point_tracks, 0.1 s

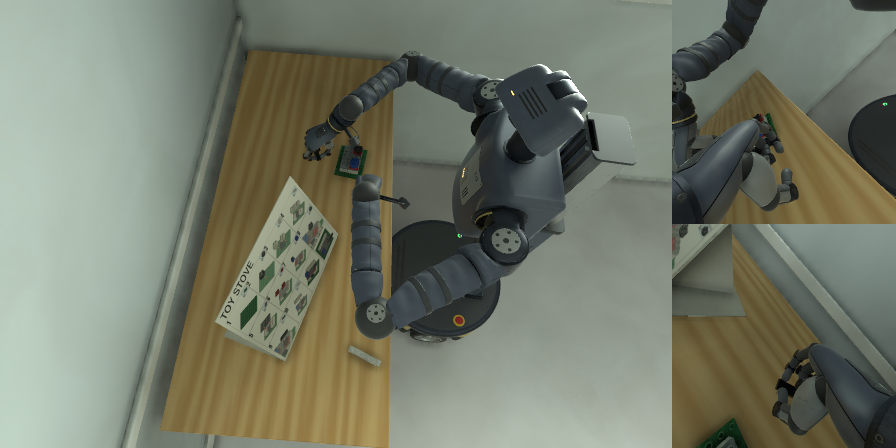R -61 -218 1329, -5 43 90, -96 24 -17, 4, tips 18 33 107, 19 59 108, 7 45 63, -10 42 56, -22 42 51. L 108 -75 1244, -4 43 90, -23 87 -43, 13, tips 18 -26 106, 18 -66 107, 7 -43 74, -10 -41 66, -22 -39 60. Base. Camera 1186, 4 -43 -90
0: (316.9, 134.4, 1.221)
1: (320.2, 156.5, 1.331)
2: (313.3, 158.0, 1.327)
3: (0.018, 0.033, 0.107)
4: (0.019, 0.059, 0.108)
5: (0.007, 0.045, 0.063)
6: (-0.010, 0.042, 0.056)
7: (-0.022, 0.042, 0.051)
10: (374.7, 178.1, 1.136)
11: (368.8, 203.4, 1.237)
12: (370.9, 194.3, 1.251)
13: (0.018, -0.026, 0.106)
14: (0.018, -0.066, 0.107)
15: (0.007, -0.043, 0.074)
16: (-0.010, -0.041, 0.066)
17: (-0.022, -0.039, 0.060)
base: (0.000, 0.000, 0.000)

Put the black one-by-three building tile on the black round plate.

0: (330.5, 127.4, 1.233)
1: (332.6, 150.4, 1.342)
2: (326.6, 151.1, 1.340)
3: (0.018, 0.042, 0.103)
4: (0.020, 0.052, 0.105)
7: (-0.021, 0.042, 0.052)
13: (0.017, -0.026, 0.106)
15: (0.007, -0.043, 0.073)
16: (-0.010, -0.040, 0.066)
17: (-0.021, -0.039, 0.060)
